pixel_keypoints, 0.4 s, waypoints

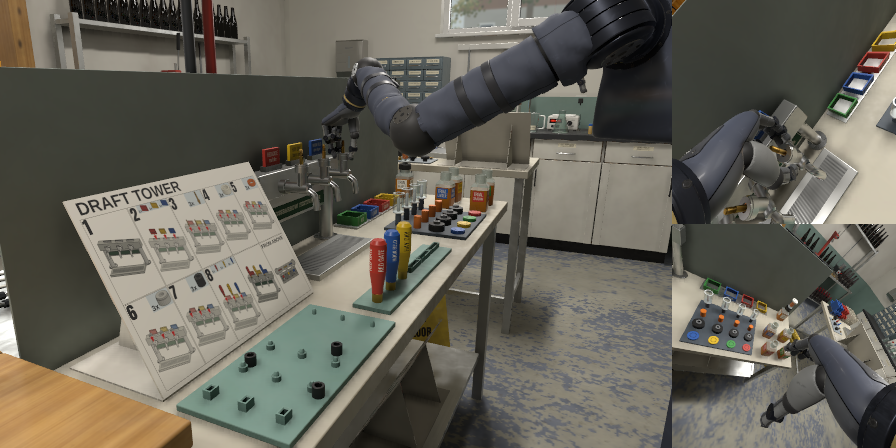R 633 -378 1421, 0 97 26, -65 -19 73, 96, tips 15 -12 123, 21 106 124, 4 106 125, -13 107 122, -28 104 102. L 20 -181 1308, 1 96 27, 64 20 -74, 38, tips 15 -20 124, 24 -73 125, 6 -73 125, -9 -40 61, -21 -40 55. Base. Camera 1233, 0 -97 -26

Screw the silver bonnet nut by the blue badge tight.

R728230500 L507323500515394517497394483t500496500i500505500m500505500r499500505l500501504 B500500500
